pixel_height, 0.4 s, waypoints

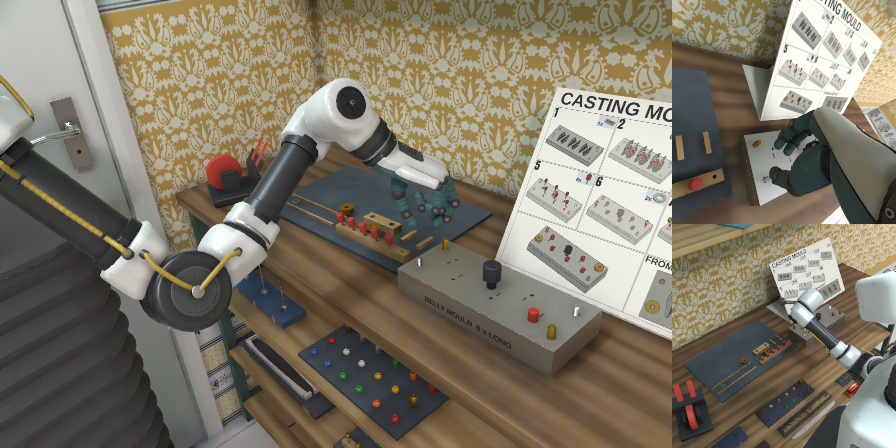R 96 404 725, 5 100 3, 100 -5 -5, 22, tips 15 28 124, 24 65 125, 6 65 125, -10 40 66, -21 39 60. Base. Camera 522, -5 48 87, 99 10 0

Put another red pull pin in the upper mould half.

R389207105502485501501t500500500i500500500m500500500r500500500l500500500 B500500500
